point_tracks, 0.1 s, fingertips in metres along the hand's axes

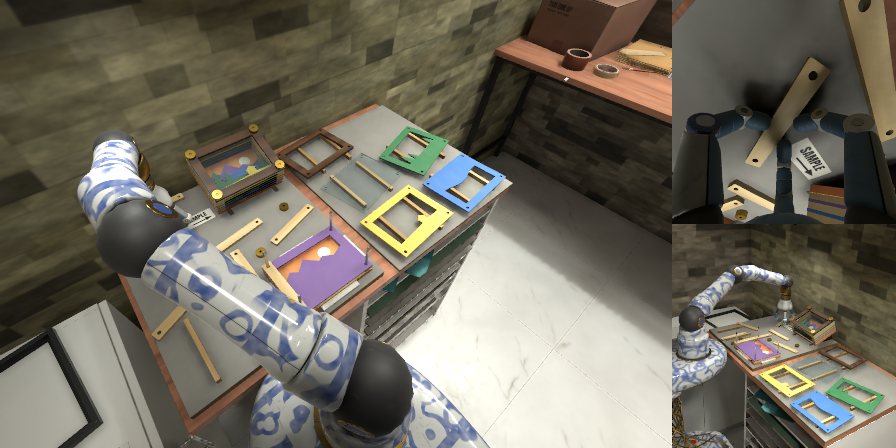R -418 20 819, 0 64 77, 40 -71 59, 28, tips 0 -24 132, 17 10 132, -19 11 133. Base. Camera 663, 0 -64 -77
0: (146.3, 197.3, 0.727)
1: (160.5, 238.1, 0.805)
2: (174.0, 224.1, 0.833)
3 thumb: (0.000, -0.024, 0.132)
4 index: (0.017, 0.010, 0.132)
5 middle: (-0.019, 0.011, 0.133)
base: (0.000, 0.000, 0.000)

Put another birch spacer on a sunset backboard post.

0: (146.0, 197.0, 0.726)
1: (162.9, 235.2, 0.809)
2: (171.4, 226.4, 0.827)
3 thumb: (0.000, -0.021, 0.131)
4 index: (0.016, 0.009, 0.130)
5 middle: (-0.014, 0.008, 0.131)
